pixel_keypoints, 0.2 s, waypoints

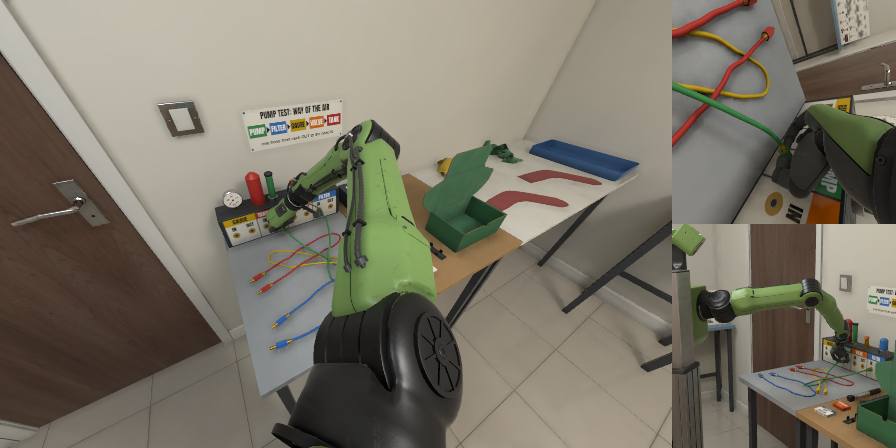R -197 6 824, -14 28 95, -85 45 -26, 2, tips 20 35 105, 20 58 108, 7 45 63, -11 43 56. Base. Head -69 40. Camera 573, 0 -77 -64

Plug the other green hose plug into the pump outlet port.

R445487497451500497442506492t500497500i499502500m500500501r500500500 B500500500
